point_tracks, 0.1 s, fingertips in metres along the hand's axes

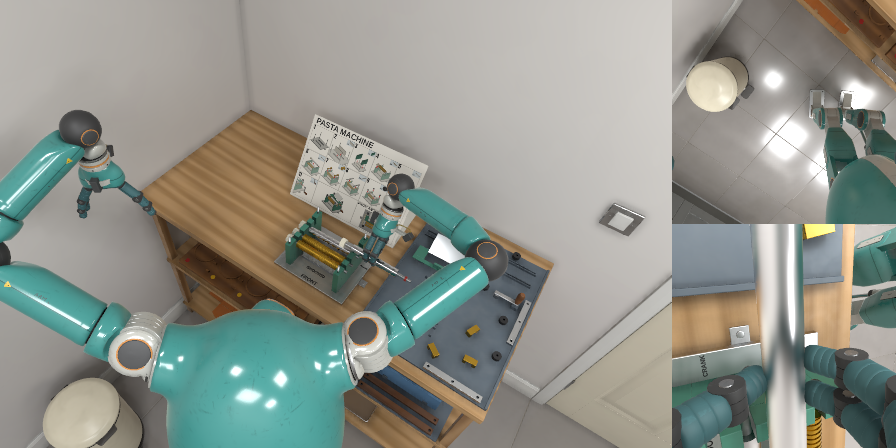R 107 95 1340, -27 82 51, -50 34 -80, 18, tips 0 -17 144, 12 18 146, -12 18 146. L -502 -33 1071, -6 63 77, 100 1 7, 126, tips 0 75 145, 12 -74 147, -12 -74 147. Base. Camera 1249, 6 -63 -78
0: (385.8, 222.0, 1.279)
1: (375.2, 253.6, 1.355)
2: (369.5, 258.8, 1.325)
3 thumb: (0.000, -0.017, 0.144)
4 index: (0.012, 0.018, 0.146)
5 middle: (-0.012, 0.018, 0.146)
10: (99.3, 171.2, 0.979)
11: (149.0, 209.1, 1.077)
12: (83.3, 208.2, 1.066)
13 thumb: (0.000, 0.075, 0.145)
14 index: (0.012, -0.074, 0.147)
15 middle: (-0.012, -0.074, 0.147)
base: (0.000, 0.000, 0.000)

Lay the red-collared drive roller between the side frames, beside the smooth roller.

0: (373.1, 208.1, 1.308)
1: (360.3, 242.3, 1.369)
2: (356.9, 244.7, 1.350)
3 thumb: (0.000, 0.013, 0.128)
4 index: (0.012, -0.007, 0.135)
5 middle: (-0.012, -0.008, 0.134)
10: (98.8, 171.0, 0.977)
11: (148.7, 208.8, 1.075)
12: (83.0, 208.0, 1.065)
